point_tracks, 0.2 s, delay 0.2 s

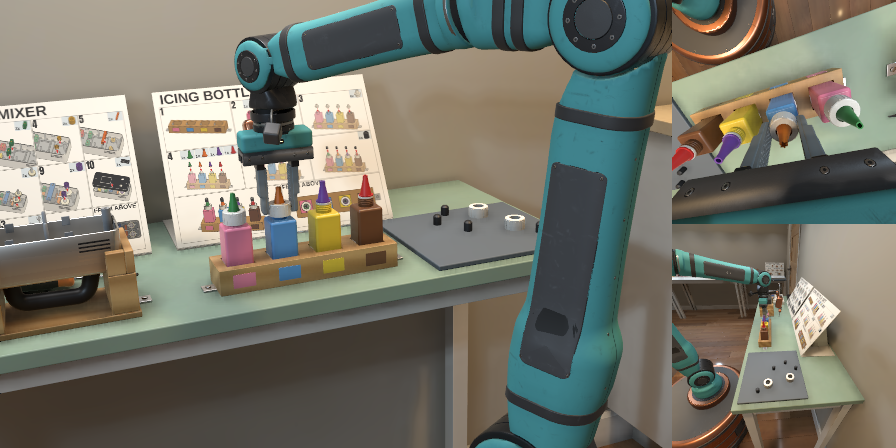R -90 -31 1348, 5 95 31, -96 13 -25, 35. Camera 506, -4 -95 -31
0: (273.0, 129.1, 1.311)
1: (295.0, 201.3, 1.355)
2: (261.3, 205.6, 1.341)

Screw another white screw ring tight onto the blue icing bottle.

0: (272.8, 129.7, 1.312)
1: (282.2, 205.1, 1.342)
2: (273.7, 202.9, 1.356)
